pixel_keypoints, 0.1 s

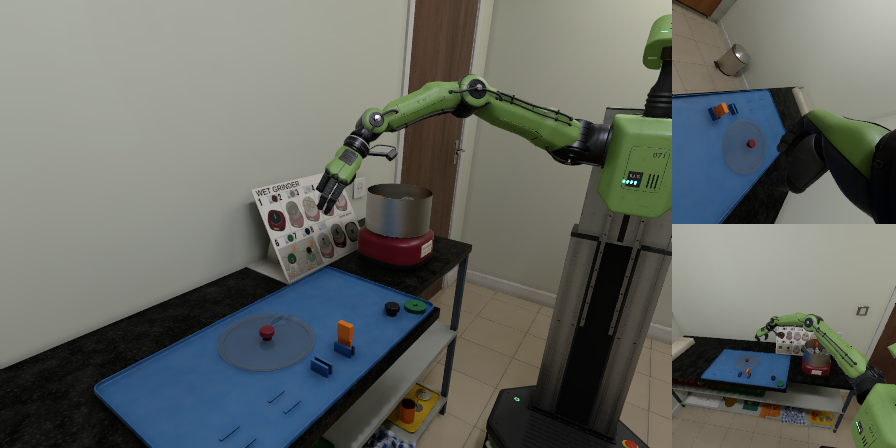R -19 -47 967, -46 80 39, -28 29 -92, 31, tips 15 24 124, 24 70 126, 6 70 125, -10 40 66. Base. Camera 569, 3 -95 -33

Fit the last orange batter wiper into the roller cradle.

R515405500493466497488473504t500500500i500500500m500500500r500500500 B552501525
